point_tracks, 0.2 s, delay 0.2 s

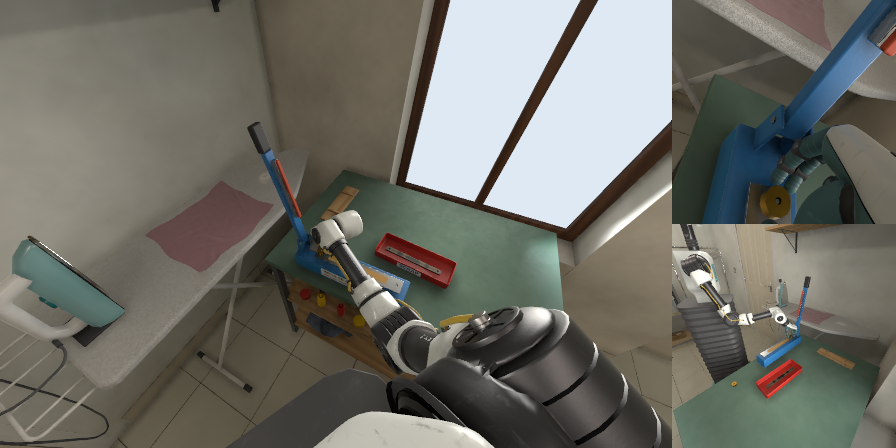R -50 90 878, 1 69 72, -67 -53 51, 30, tips 15 24 125, 24 69 125, 7 70 125, -10 40 63, -21 39 57. Base. Head -33 46. Camera 793, 0 -69 -72
0: (318.7, 225.2, 0.791)
1: (325.3, 253.0, 0.865)
2: (316.0, 244.6, 0.891)
3: (0.015, 0.024, 0.125)
4: (0.024, 0.069, 0.125)
5: (0.007, 0.070, 0.125)
6: (-0.010, 0.040, 0.063)
7: (-0.021, 0.039, 0.057)
base: (0.000, 0.000, 0.000)
head: (-0.569, 0.808)

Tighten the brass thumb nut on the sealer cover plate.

0: (318.7, 225.1, 0.791)
1: (327.6, 248.7, 0.877)
2: (313.2, 248.6, 0.878)
6: (-0.010, 0.040, 0.066)
7: (-0.021, 0.039, 0.059)
